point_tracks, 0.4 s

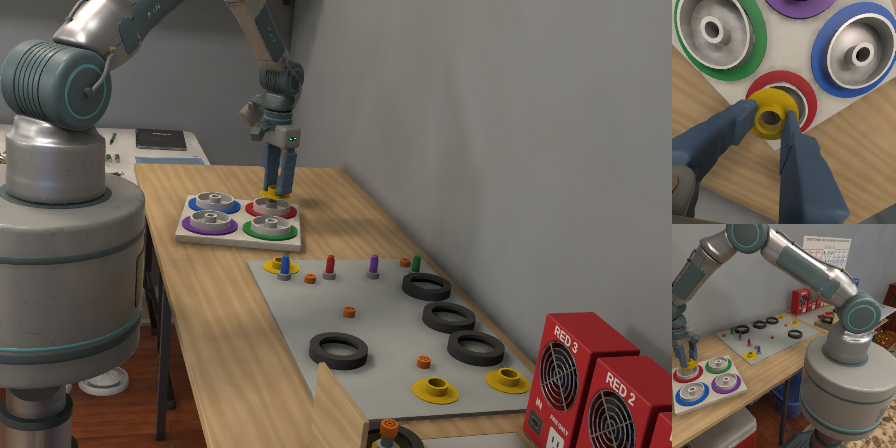R -145 -86 1974, -11 94 33, -63 -32 71, 34. Base. Camera 676, 11 -94 -33
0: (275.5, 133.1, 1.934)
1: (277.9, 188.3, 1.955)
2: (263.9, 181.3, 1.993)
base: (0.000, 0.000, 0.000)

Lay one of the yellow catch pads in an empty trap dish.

0: (273.0, 137.1, 1.947)
1: (274.2, 191.3, 1.972)
2: (262.7, 185.4, 2.003)
